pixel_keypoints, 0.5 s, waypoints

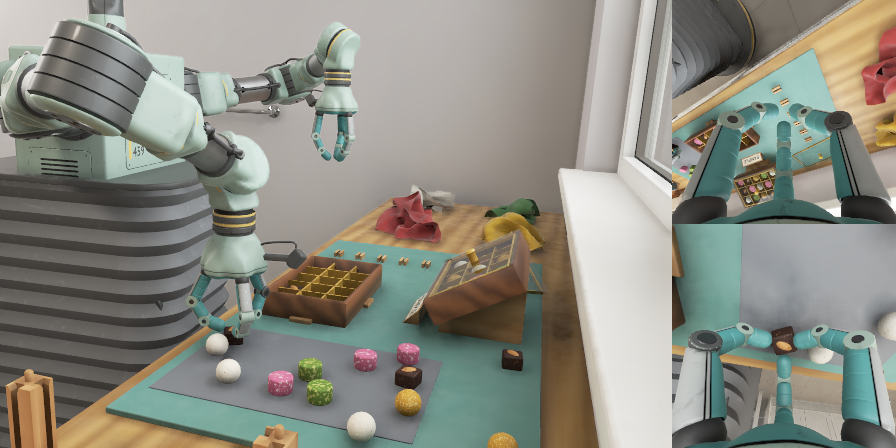R -149 156 896, -4 97 22, -56 16 -81, 27, tips 0 -23 133, 17 10 132, -18 11 133. L -2 -157 1381, -3 98 22, 31 -20 93, 15, tips 0 15 147, 14 -8 147, -13 -8 147. Base. Camera 384, 4 -97 -22

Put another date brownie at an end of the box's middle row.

R432474564437581562425594563t500502499i498498498m503498498 L500313500500393502495396498t500501500i499501500m501501500 B500500500
